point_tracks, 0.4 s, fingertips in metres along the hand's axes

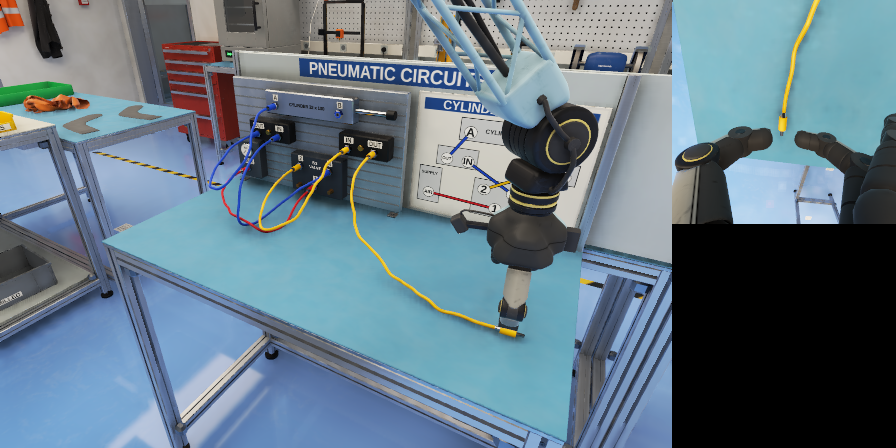R 272 132 626, 4 88 47, 41 -44 80, 26, tips 0 -26 158, 30 125 157, 0 23 160, -30 125 157. Base. Camera 1268, -1 -88 -48
0: (522.6, 241.1, 0.570)
1: (507.5, 316.3, 0.608)
2: (509.4, 298.5, 0.644)
3 thumb: (0.000, -0.026, 0.158)
4 index: (0.030, 0.125, 0.157)
5 middle: (0.000, 0.023, 0.160)
6 ring: (-0.030, 0.125, 0.157)
base: (0.000, 0.000, 0.000)

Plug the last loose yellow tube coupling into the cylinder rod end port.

0: (511.9, 270.5, 0.595)
1: (499.2, 341.1, 0.632)
2: (501.1, 322.4, 0.669)
